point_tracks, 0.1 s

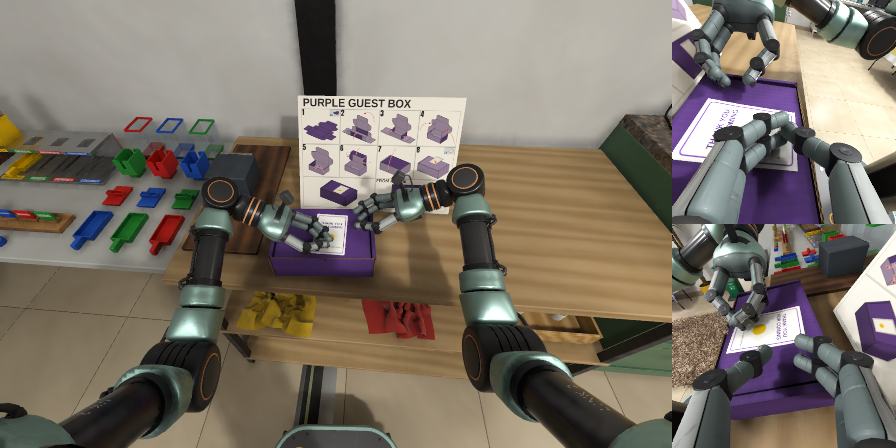R 58 -12 672, -88 28 38, 10 -67 73, 22, tips 0 -21 146, 12 19 147, -12 18 146. L -26 39 637, 89 39 24, -9 68 -73, 0, tips 0 5 143, 12 -3 145, -12 -3 145. Base. Head 1 50. Camera 1411, -2 -64 -77
0: (410.0, 202.1, 0.626)
1: (359.5, 223.8, 0.657)
2: (360.2, 212.0, 0.687)
3: (0.000, -0.021, 0.146)
4: (0.012, 0.019, 0.147)
5: (-0.012, 0.018, 0.146)
10: (272.5, 219.5, 0.608)
11: (322.8, 243.9, 0.630)
12: (323.9, 237.4, 0.645)
13: (0.000, 0.005, 0.143)
14: (0.012, -0.003, 0.145)
15: (-0.012, -0.003, 0.145)
base: (0.000, 0.000, 0.000)
head: (0.017, 0.871)

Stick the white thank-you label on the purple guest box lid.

0: (409.5, 203.1, 0.628)
1: (359.2, 225.3, 0.658)
2: (360.0, 213.0, 0.690)
4: (0.012, 0.020, 0.147)
5: (-0.012, 0.023, 0.148)
10: (272.7, 220.4, 0.611)
11: (322.5, 245.1, 0.633)
12: (323.7, 238.5, 0.648)
13: (0.000, 0.007, 0.143)
14: (0.012, -0.004, 0.146)
15: (-0.012, -0.004, 0.146)
